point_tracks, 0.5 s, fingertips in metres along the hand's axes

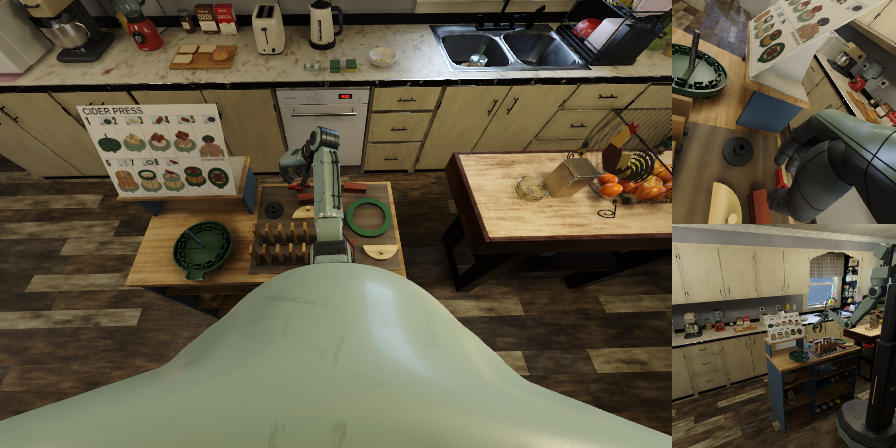R -148 -159 932, 0 50 87, -87 -43 24, 31, tips 20 31 148, 30 80 150, 8 81 149, -13 48 79. Base. Camera 1743, 0 -50 -87
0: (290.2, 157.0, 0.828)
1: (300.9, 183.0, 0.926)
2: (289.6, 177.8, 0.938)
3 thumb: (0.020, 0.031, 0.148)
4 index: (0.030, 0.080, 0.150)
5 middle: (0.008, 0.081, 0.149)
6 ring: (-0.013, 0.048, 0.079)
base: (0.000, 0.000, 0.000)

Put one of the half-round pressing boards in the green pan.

0: (302.7, 181.0, 0.902)
1: (312.1, 201.8, 1.002)
2: (300.0, 198.7, 1.009)
3 thumb: (0.020, 0.030, 0.148)
4 index: (0.031, 0.081, 0.150)
5 middle: (0.008, 0.081, 0.150)
